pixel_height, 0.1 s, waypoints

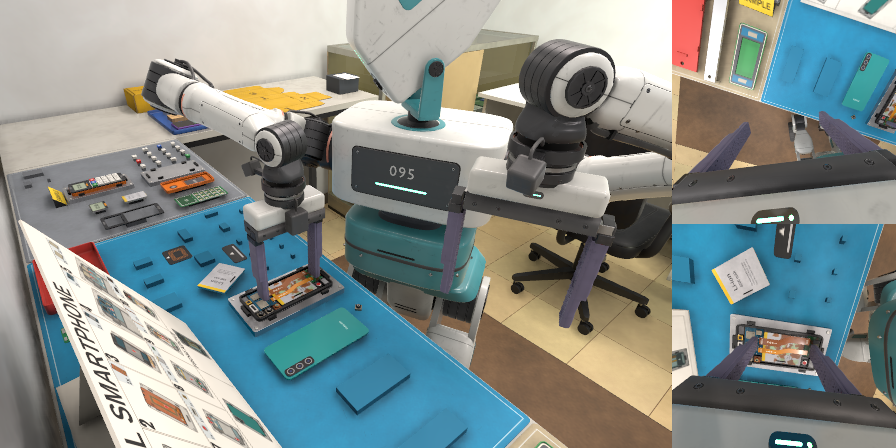R -82 482 598, 0 100 -1, 79 1 61, 97. L 208 343 395, 0 100 0, -90 0 43, 128. Base. Camera 514, 0 52 86, 100 0 0

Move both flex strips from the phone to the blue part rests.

R289282026500500499500 L503295171 B500500500
